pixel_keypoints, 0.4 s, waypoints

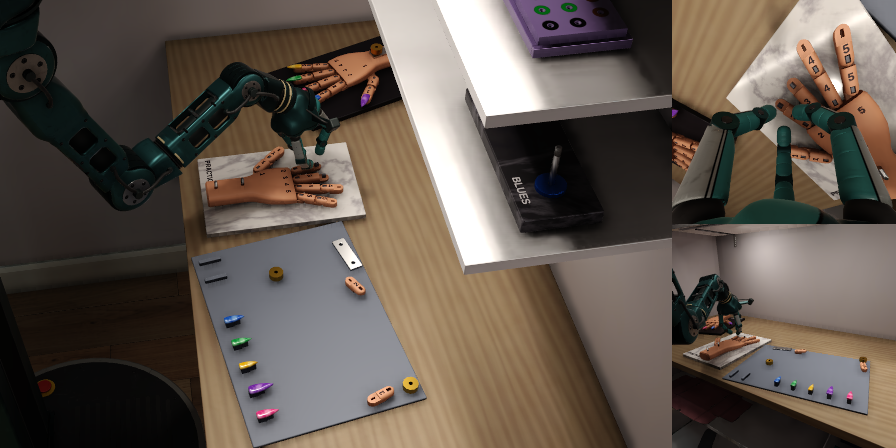R -52 -136 1981, 22 61 77, -88 46 -11, 23, tips 0 -20 153, 18 10 153, -17 10 153. Base. Camera 1389, 0 -70 -72

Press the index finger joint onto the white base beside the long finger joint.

R457329500470396498459403498t500510500i492495500m508495500 B500500500
